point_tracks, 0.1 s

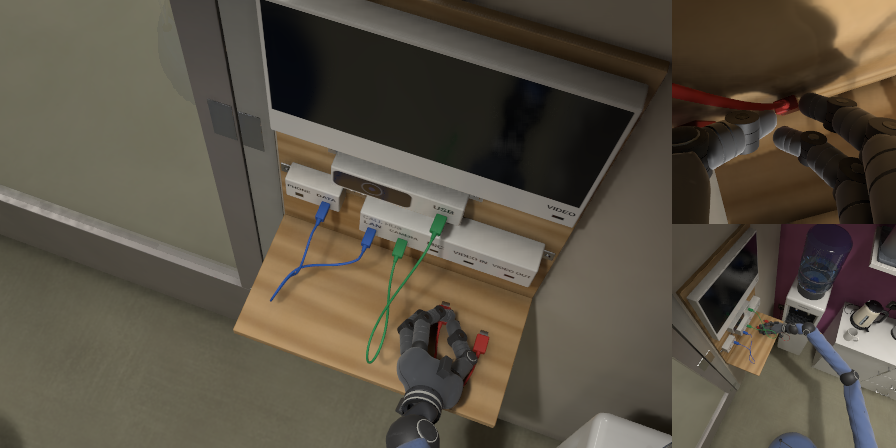R 180 166 1445, 27 -55 79, -81 -57 -12, 7, tips 0 -18 175, 15 22 179, -15 2 173. Base. Camera 1398, 1 -43 -90
0: (430.0, 372.0, 1.350)
1: (449.5, 327.0, 1.447)
2: (436.6, 318.1, 1.444)
3: (0.000, -0.018, 0.175)
4: (0.015, 0.022, 0.179)
5: (-0.015, 0.002, 0.173)
base: (0.000, 0.000, 0.000)

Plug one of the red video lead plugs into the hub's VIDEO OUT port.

0: (429.9, 371.9, 1.350)
1: (450.6, 327.7, 1.447)
2: (435.4, 317.1, 1.443)
3: (0.000, -0.020, 0.176)
4: (0.015, 0.024, 0.179)
5: (-0.015, 0.003, 0.173)
